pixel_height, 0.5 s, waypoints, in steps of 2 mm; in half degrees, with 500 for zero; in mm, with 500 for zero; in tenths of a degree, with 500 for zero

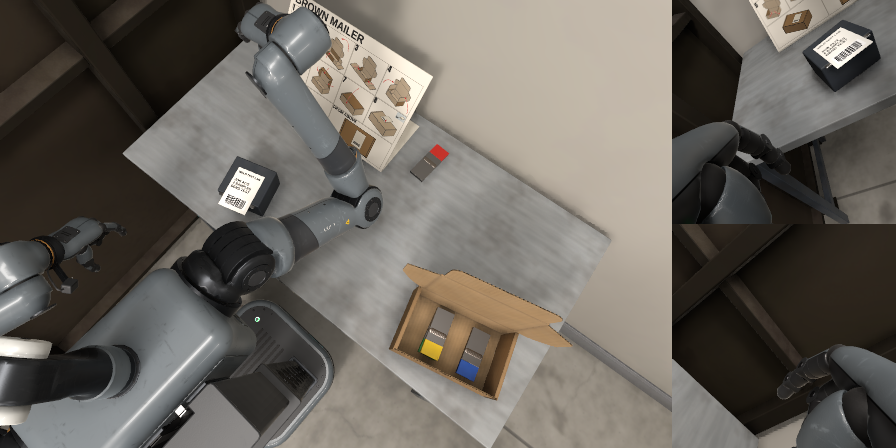R -130 642 576, 1 93 37, -73 -24 64, 51, tips 17 0 124, 28 92 125, 6 44 75, -13 41 67. L -507 874 228, -3 100 -4, -34 -5 -94, 52, tips 17 0 124, 28 -93 125, 6 -44 75, -13 -41 67. Base. Camera 1827, 1 95 31, 100 -1 0

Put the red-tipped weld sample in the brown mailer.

R357072571511522501500t500499500i500499501m500500500r500500500 L105247477500500500499t500500500i500500500m500500499r500500500 B500500500
